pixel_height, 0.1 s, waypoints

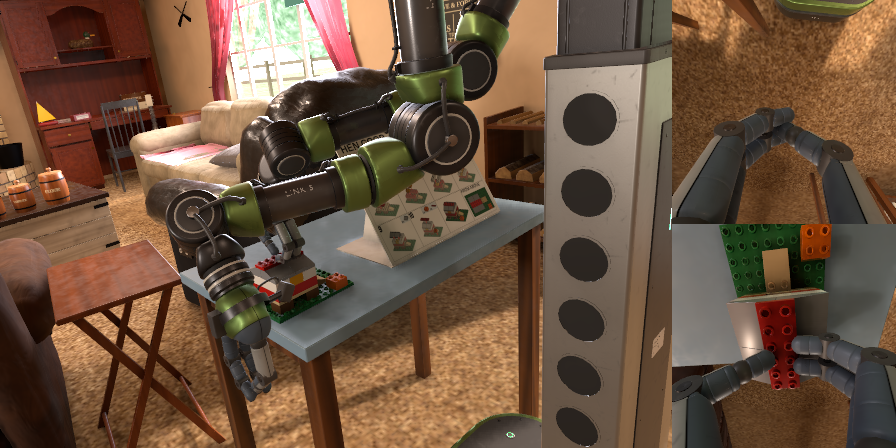R -158 368 889, -2 100 0, 66 1 -75, 15, tips 0 -17 127, 12 15 129, -12 15 129. L -160 412 554, 0 100 1, 65 1 -76, 0, tips 0 -4 140, 12 1 142, -12 0 143. Base. Camera 462, -4 33 94, 99 13 0

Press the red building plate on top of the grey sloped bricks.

R285265077499500497485t500510497i500494499m500492497 L257386050t500480486i500515492m500516491 B500500500
